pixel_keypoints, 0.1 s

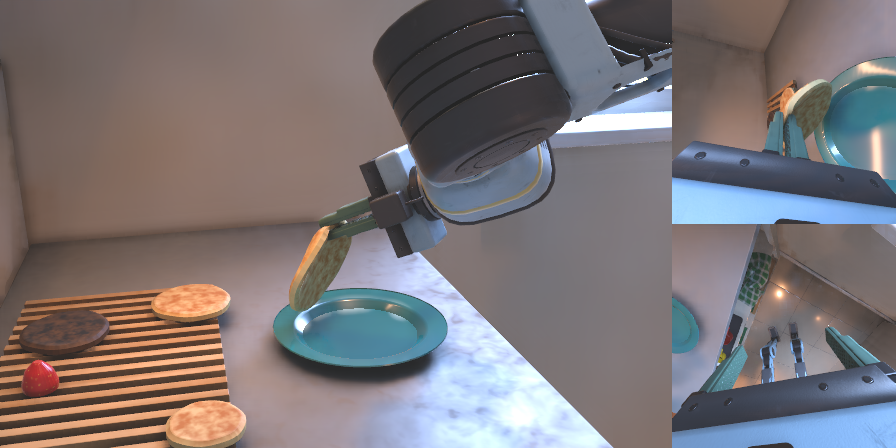R 284 -166 1064, 1 95 31, 60 -26 76, 110. L -3 2 841, -81 29 51, 39 92 10, 5. Base. Camera 1204, -1 -95 -31

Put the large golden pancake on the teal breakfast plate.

R696207500 L592490506509552506499518505 B500500500
